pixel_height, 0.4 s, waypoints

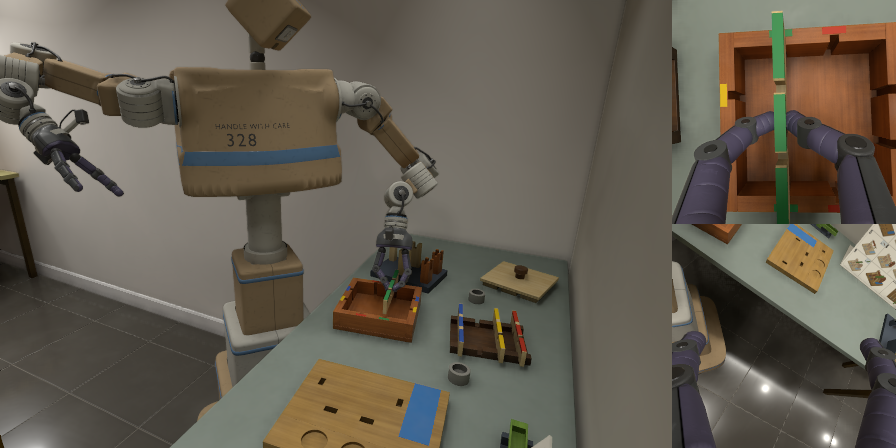R -465 214 812, 70 67 -22, 1 -32 -95, 126, tips 0 -74 146, 0 74 147. L 145 505 971, -9 88 -46, -96 4 28, 1, tips 0 7 145, 0 -11 146. Base. Camera 596, 0 33 94, 100 -1 0

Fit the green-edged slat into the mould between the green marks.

R097187382500500500500 L390286088500500500499t500474483i500539473 B500500500
